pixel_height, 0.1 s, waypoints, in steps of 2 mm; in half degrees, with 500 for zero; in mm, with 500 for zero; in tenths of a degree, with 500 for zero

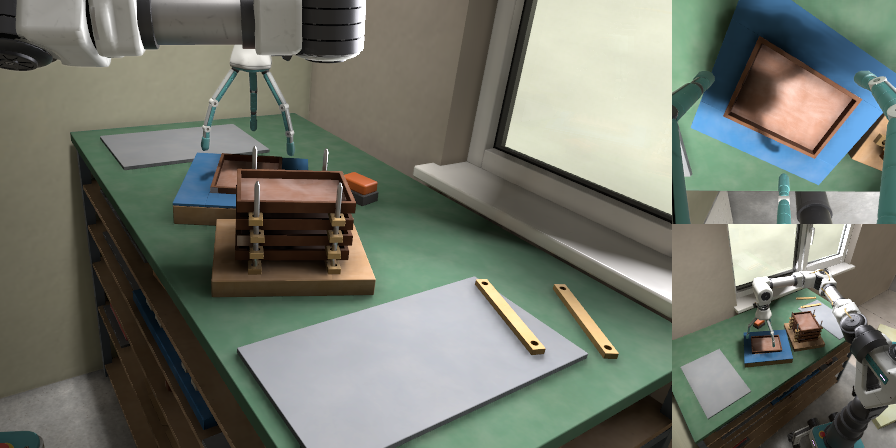R -144 371 1113, 0 100 0, 5 0 -100, 175, tips 0 -94 199, 82 48 199, -82 47 200. Base. Camera 1290, 4 44 90, 100 -8 0

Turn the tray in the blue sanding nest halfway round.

R249141457500499500500t500501500i500500500m501499500 B500500500
